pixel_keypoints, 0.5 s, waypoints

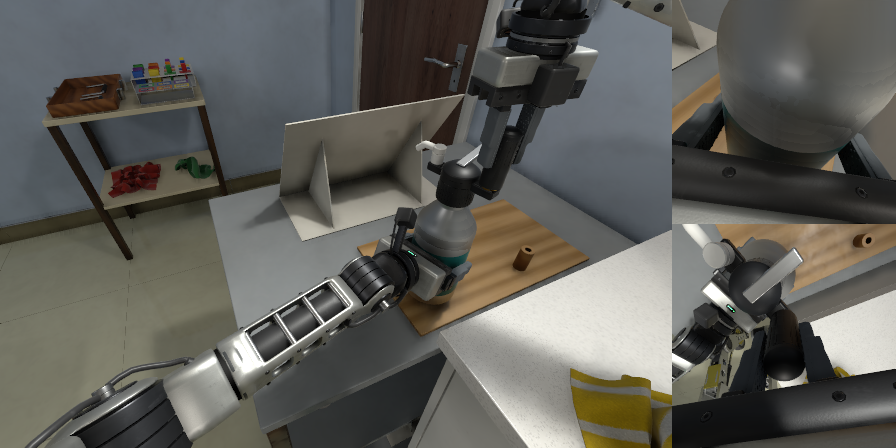R 210 -89 411, 1 76 65, 97 -15 17, 30. L 184 51 578, 70 -15 70, 67 48 -57, 93. Base. Head -15 40. Camera 1309, 0 -77 -64

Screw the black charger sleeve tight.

R700238501655390525670399475 L564565501626565507578519497 B500500500 E499500
